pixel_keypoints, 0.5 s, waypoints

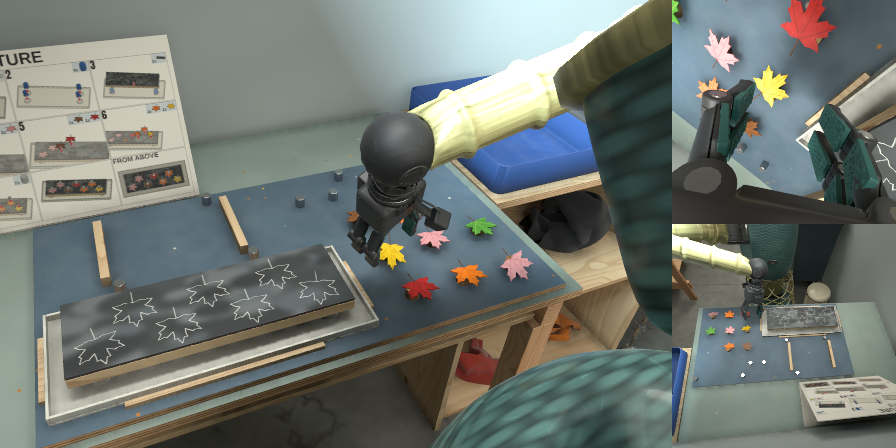R 74 17 857, 1 45 89, -75 60 -29, 65. Camera 649, 4 -78 -62

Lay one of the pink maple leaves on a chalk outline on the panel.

R611398642621480594574489604
